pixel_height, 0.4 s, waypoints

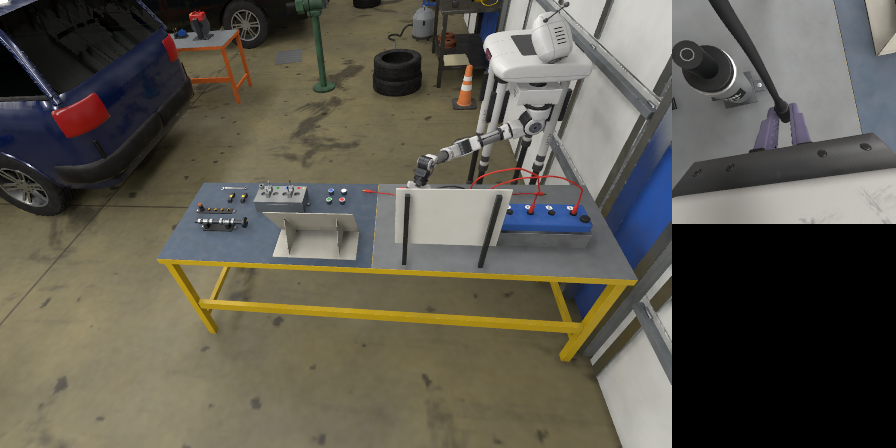R 269 1248 1378, -28 87 -42, -96 -23 16, 16. Base. Camera 1356, -7 69 72, 100 10 0

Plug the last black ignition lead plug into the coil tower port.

R423192211466494487484
